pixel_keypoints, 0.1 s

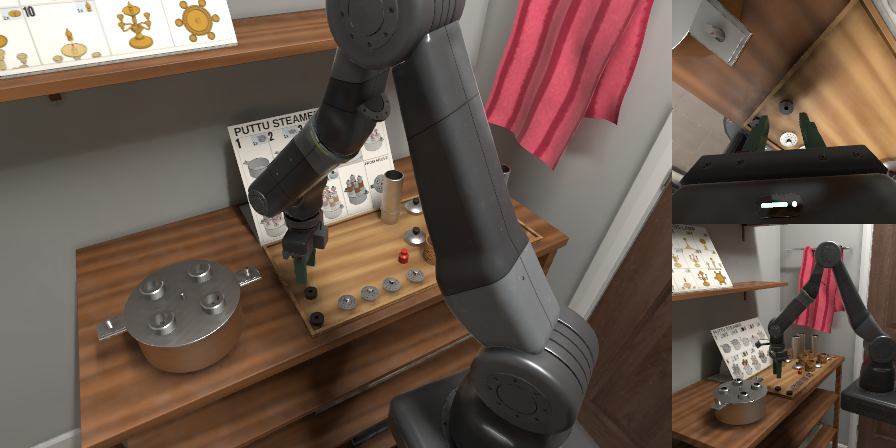R -61 93 851, 0 78 63, 27 -60 75, 43. Base. Camera 703, -1 -78 -63

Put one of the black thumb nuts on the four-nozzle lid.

R470516529468597528478565526 B500500500
